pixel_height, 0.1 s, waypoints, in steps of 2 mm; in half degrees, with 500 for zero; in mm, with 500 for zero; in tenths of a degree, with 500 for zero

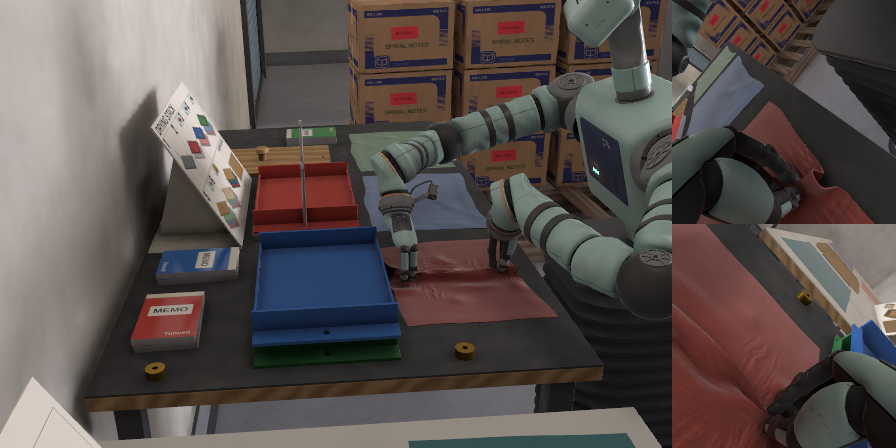R 111 611 1186, 1 100 0, 5 0 -100, 0, tips 14 37 102, 17 48 105, 4 46 103. L 285 611 1198, 0 100 0, 4 0 -100, 0, tips 15 -42 100, 20 -50 105, 3 -46 104. Base. Camera 1444, -1 39 92, 100 3 0

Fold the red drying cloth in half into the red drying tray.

R406265425500500500500t503525486i499479490m500492497 L501260425500500500500t502481488i496520491m501507497 B500500500
